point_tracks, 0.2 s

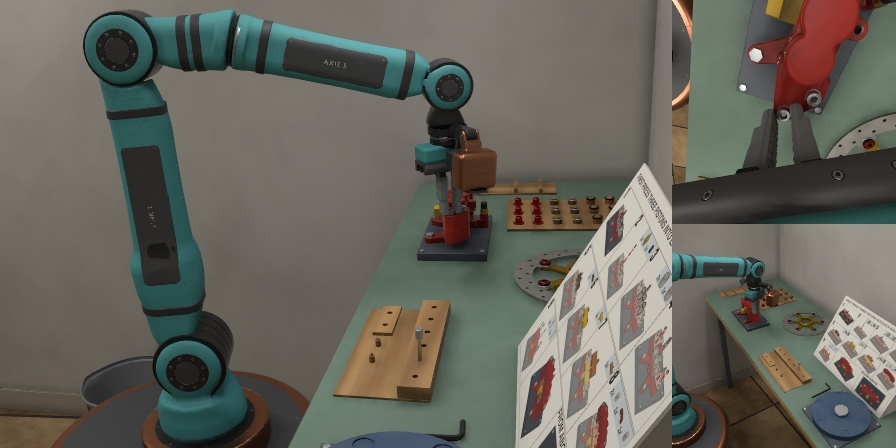R 210 -32 1290, 9 94 32, 95 -17 24, 14. Camera 505, -9 -94 -32
0: (446.9, 141.7, 1.252)
1: (440.7, 207.4, 1.286)
2: (457.9, 204.2, 1.295)

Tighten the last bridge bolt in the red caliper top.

0: (446.8, 141.8, 1.252)
1: (443.9, 206.8, 1.288)
2: (454.1, 205.0, 1.293)
